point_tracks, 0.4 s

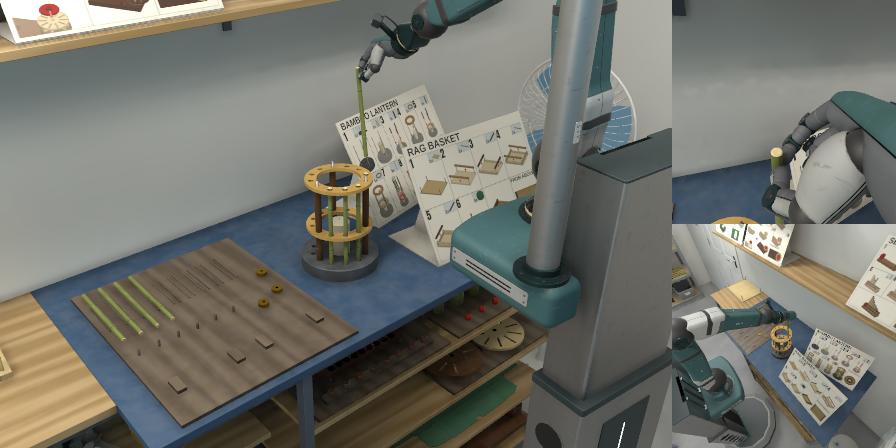R 50 -322 1545, -57 71 40, -4 -52 86, 0, tips 18 36 106, 20 55 108, 6 45 63. Base. Camera 1764, -2 -88 -48
0: (390.3, 34.0, 1.497)
1: (358.0, 79.8, 1.536)
2: (357.3, 76.8, 1.553)
3: (0.018, 0.036, 0.106)
4: (0.020, 0.055, 0.108)
5: (0.006, 0.045, 0.063)
base: (0.000, 0.000, 0.000)

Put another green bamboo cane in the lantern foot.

0: (390.4, 39.7, 1.504)
1: (358.2, 85.2, 1.544)
2: (357.6, 82.1, 1.561)
3: (0.019, 0.044, 0.102)
4: (0.021, 0.047, 0.104)
5: (0.006, 0.044, 0.063)
